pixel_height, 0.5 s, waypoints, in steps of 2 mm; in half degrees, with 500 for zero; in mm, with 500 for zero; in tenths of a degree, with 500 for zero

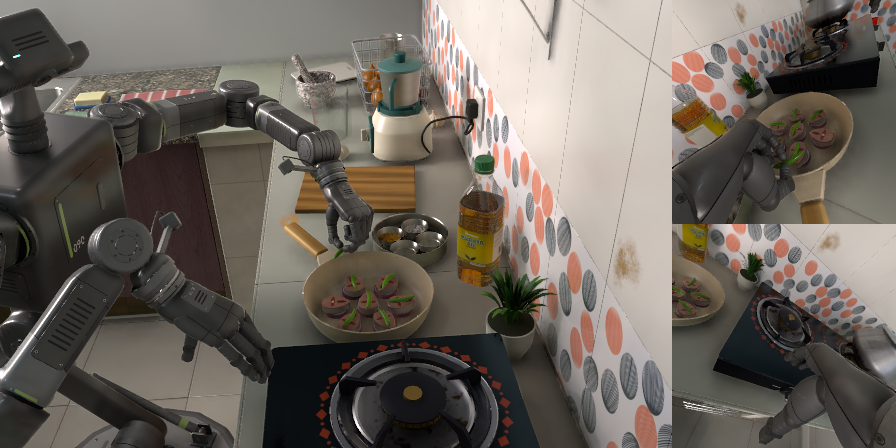R -198 646 669, 0 100 0, 98 0 -20, 96, tips 15 -12 123, 21 106 124, 4 106 125, -13 107 122, -28 104 102. L -33 759 1070, -10 95 -30, -69 15 71, 0, tips 18 -35 106, 19 -54 108, 7 -43 71, -9 -41 63, -21 -40 57. Base. Camera 1631, -4 54 84, 100 7 0

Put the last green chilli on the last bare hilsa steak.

R226358492 L338279430501545500500t500499499i500501499m500500500r500500500l500500500 B500500500
